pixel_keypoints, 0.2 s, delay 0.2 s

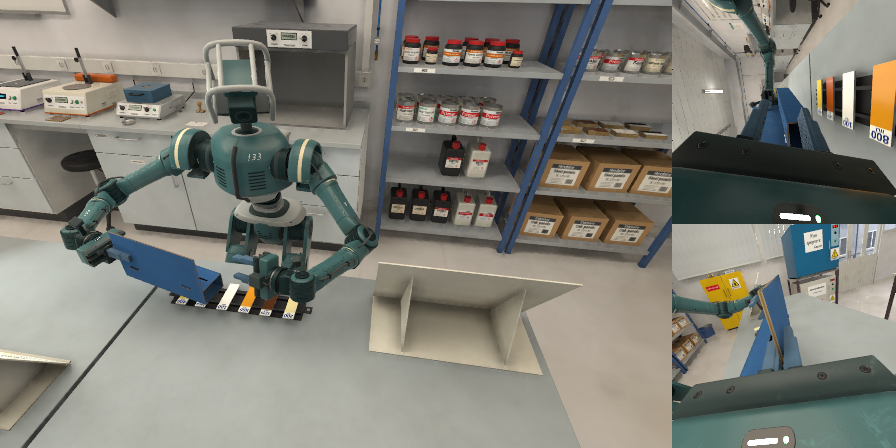R -548 85 886, 92 23 -31, -38 51 -77, 2. L -262 116 900, -87 -17 46, -4 95 30, 42. Base. Camera 751, 2 -82 -57

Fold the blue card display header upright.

R263569442294593421288598428 L432567489400574495402540514 B500500500
